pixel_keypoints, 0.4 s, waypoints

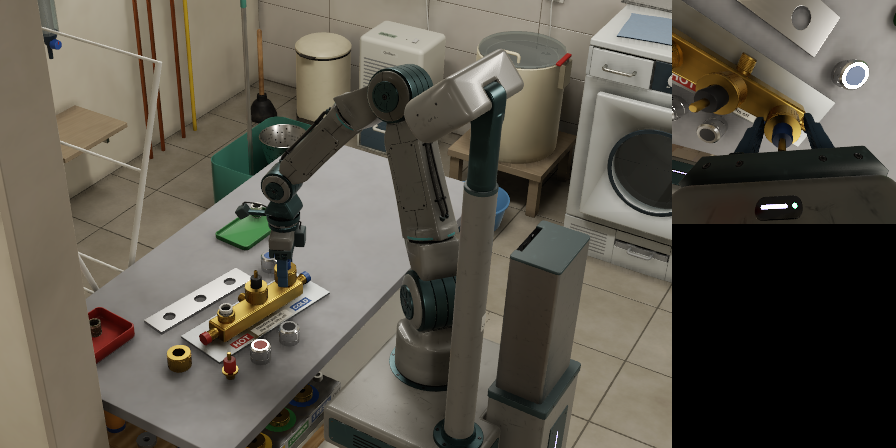R -108 103 2242, 0 84 54, 11 -54 83, 56. Base. Camera 1387, 0 -84 -55

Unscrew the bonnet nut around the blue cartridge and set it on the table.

R447500500432577508464564492 B500500500
